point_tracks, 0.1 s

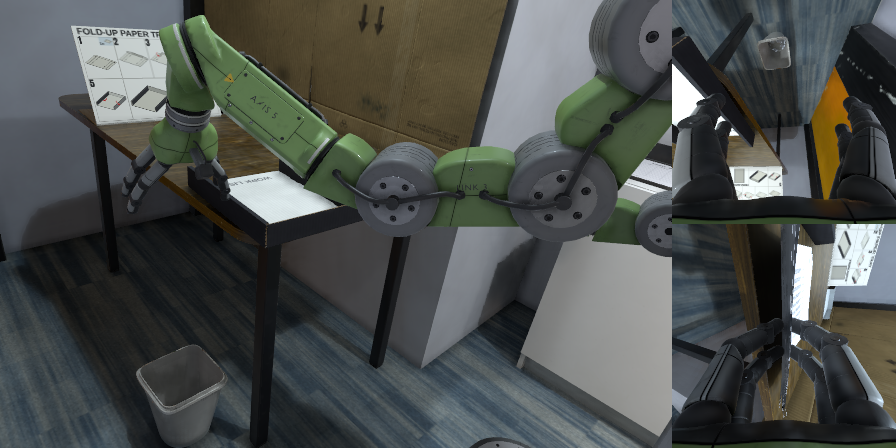R 153 -90 1117, -68 1 74, -18 -97 -15, 1, tips 18 -7 148, 18 10 149, -18 9 149, -18 -8 149. L -259 -52 744, -33 64 70, -82 17 -54, 126, tips 18 74 147, 18 -74 147, -18 -74 147, -18 74 147. Base. Camera 1182, 12 -89 -44
0: (438.1, 183.2, 1.028)
1: (397.6, 190.7, 1.118)
2: (396.3, 182.5, 1.115)
3: (0.018, -0.007, 0.148)
4: (0.018, 0.010, 0.149)
5: (-0.018, 0.009, 0.149)
6: (-0.018, -0.008, 0.149)
10: (184.3, 134.7, 0.661)
11: (129.6, 197.2, 0.705)
12: (220.0, 185.8, 0.784)
13: (0.018, 0.074, 0.147)
14: (0.018, -0.074, 0.147)
15: (-0.018, -0.074, 0.147)
16: (-0.018, 0.074, 0.147)
base: (0.000, 0.000, 0.000)

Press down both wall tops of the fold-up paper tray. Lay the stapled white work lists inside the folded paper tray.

0: (436.8, 162.4, 1.017)
1: (395.9, 170.3, 1.107)
2: (394.8, 162.2, 1.104)
3: (0.018, 0.020, 0.131)
4: (0.018, -0.029, 0.123)
5: (-0.018, -0.029, 0.123)
6: (-0.018, 0.029, 0.124)
10: (184.2, 134.7, 0.661)
11: (129.7, 197.3, 0.705)
12: (219.9, 185.9, 0.784)
14: (0.018, -0.074, 0.146)
